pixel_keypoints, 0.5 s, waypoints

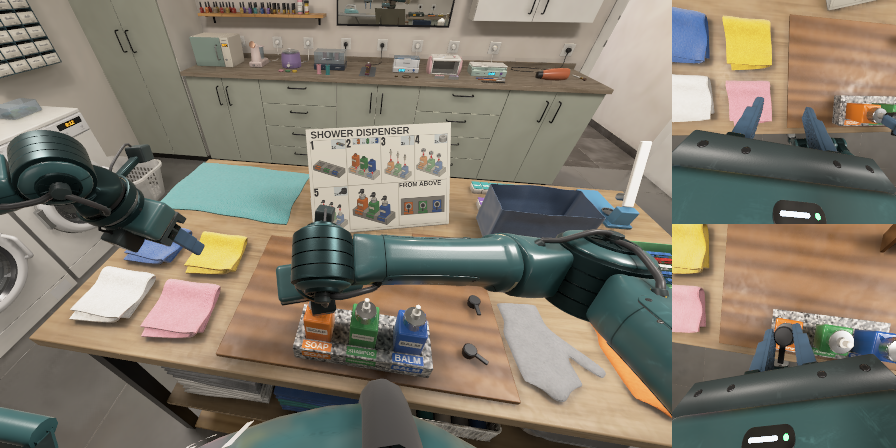R -31 115 476, -8 38 92, 98 -12 14, 24. L -266 32 479, 15 44 89, 94 21 -26, 55. Base. Camera 580, 0 -75 -66

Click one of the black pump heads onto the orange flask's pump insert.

R483573494475598498487596491 L289475503 B499500500
